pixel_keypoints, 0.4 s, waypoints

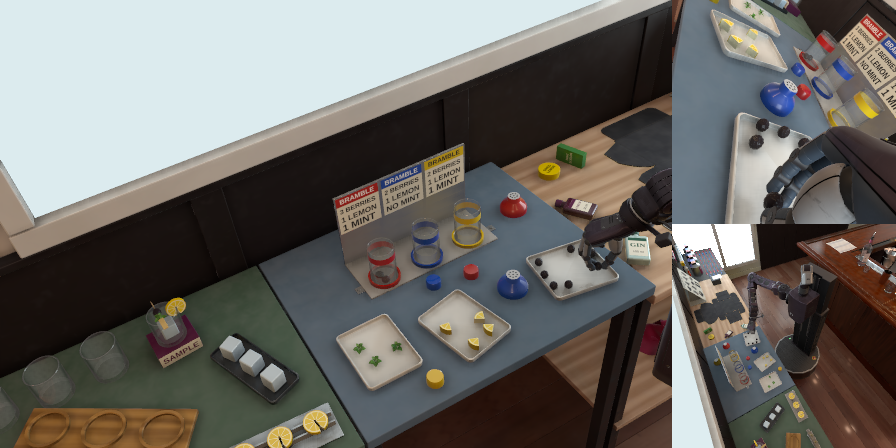R 507 77 1241, 14 75 64, -95 -7 29, 8, tips 12 27 105, 20 49 105, 5 46 105, -9 34 52, -18 33 47. Base. Camera 966, -14 -75 -64

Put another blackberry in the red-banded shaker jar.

R741448471740523474728522472t500505499i500498500m500498499r500500500l500500500 B500500500
